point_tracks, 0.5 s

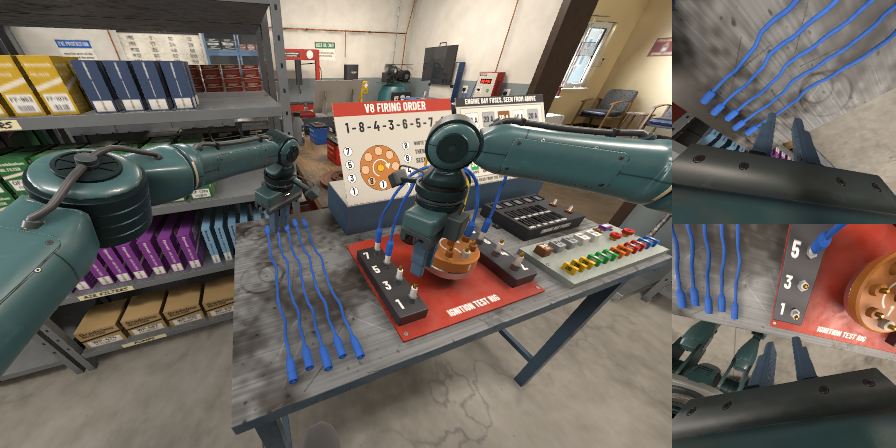R 152 70 416, 1 85 53, 70 -39 60, 23. L -149 1 617, -17 75 64, -55 46 -69, 23. Base. Camera 1342, 0 -83 -55
0: (436.1, 202.2, 0.351)
1: (415.1, 269.0, 0.403)
2: (427.0, 257.0, 0.428)
10: (278.9, 183.9, 0.541)
11: (272.2, 227.1, 0.602)
12: (284.0, 219.5, 0.632)
base: (0.000, 0.000, 0.000)

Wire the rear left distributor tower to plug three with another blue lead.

0: (362.1, 225.0, 0.357)
1: (360.9, 297.3, 0.385)
2: (379.8, 285.6, 0.407)
10: (268.6, 190.4, 0.579)
11: (259.0, 221.1, 0.661)
12: (272.9, 215.7, 0.684)
